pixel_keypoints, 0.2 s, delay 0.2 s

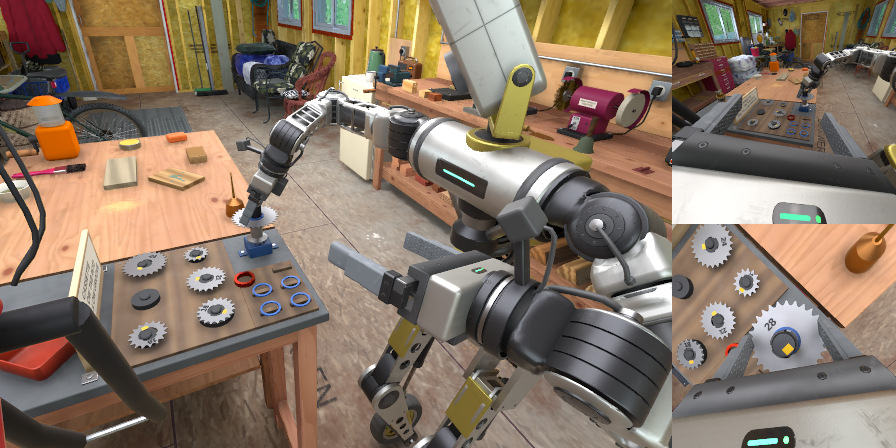R -203 -35 903, -47 72 51, 14 -50 85, 90. L 49 26 398, -65 -34 68, 74 -6 67, 110. Base. Camera 549, 2 -86 -51

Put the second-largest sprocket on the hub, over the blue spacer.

R419408473390489465410451485 L647616500 B500500500
